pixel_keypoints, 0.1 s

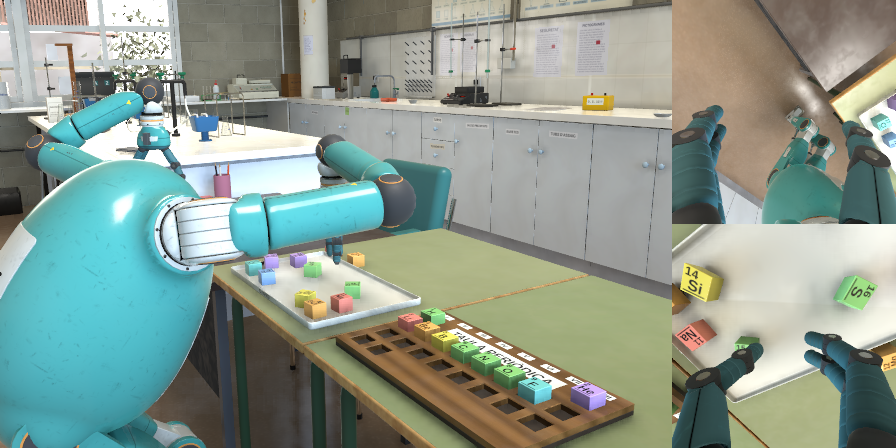R -1 66 1477, 3 97 23, -7 -23 97, 45, tips 0 -32 146, 12 30 147, -12 31 147. L -474 -112 1713, 1 97 23, 97 5 -24, 126, tips 0 75 145, 12 -74 147, -12 -74 147. Base. Camera 1251, -2 -97 -23

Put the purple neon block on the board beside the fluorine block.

R484459540488538542484528536t500500500i500500500m500500500 L318368500346437500297434500
